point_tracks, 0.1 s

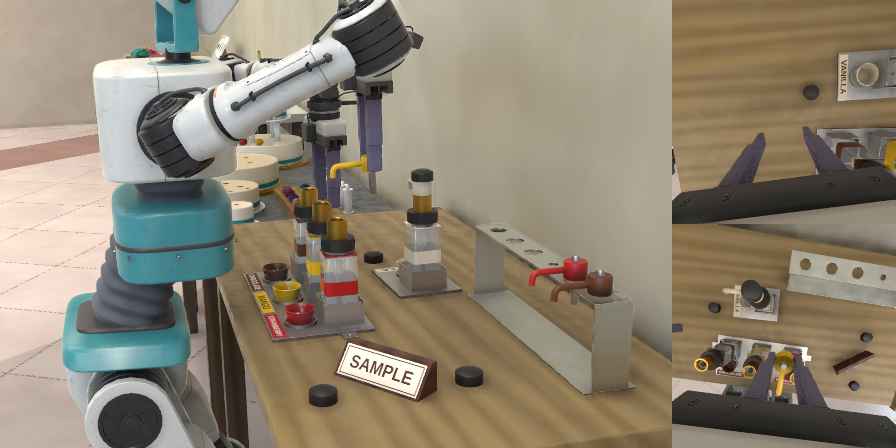R 59 -104 1509, 4 97 25, 23 23 -95, 33. L -18 -54 1870, 3 97 26, 35 23 -91, 69. Base. Camera 1364, -3 -97 -25
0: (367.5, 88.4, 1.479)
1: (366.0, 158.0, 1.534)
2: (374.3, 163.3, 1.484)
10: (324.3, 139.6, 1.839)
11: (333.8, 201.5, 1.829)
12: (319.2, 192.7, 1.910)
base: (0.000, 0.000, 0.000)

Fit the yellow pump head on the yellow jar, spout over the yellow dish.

0: (337.4, 86.5, 1.511)
1: (338.4, 156.1, 1.551)
2: (341.2, 158.1, 1.532)
10: (324.3, 139.7, 1.839)
11: (333.8, 201.5, 1.829)
12: (319.2, 192.8, 1.910)
